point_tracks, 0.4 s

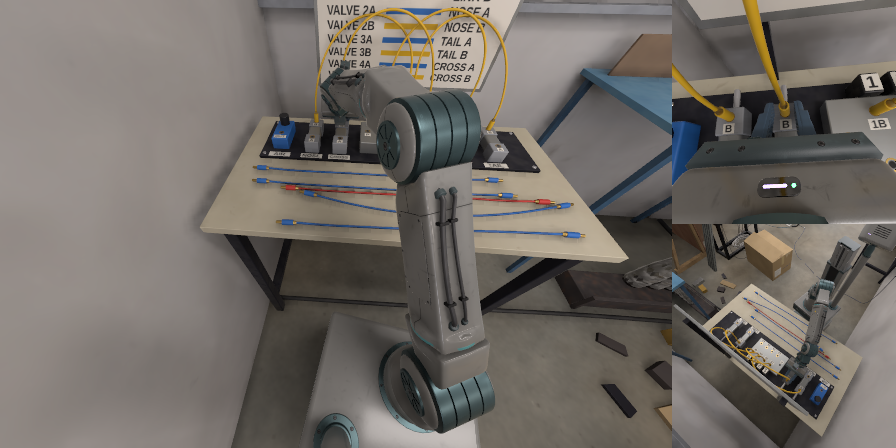R 21 -360 754, 7 -18 98, 100 7 -5, 28. Base. Camera 454, 0 -61 -79
0: (339.5, 103.8, 0.636)
1: (334.0, 115.7, 0.755)
2: (348.3, 116.4, 0.753)
base: (0.000, 0.000, 0.000)

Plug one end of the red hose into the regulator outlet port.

0: (339.3, 103.5, 0.631)
1: (333.9, 115.5, 0.750)
2: (348.2, 116.2, 0.747)
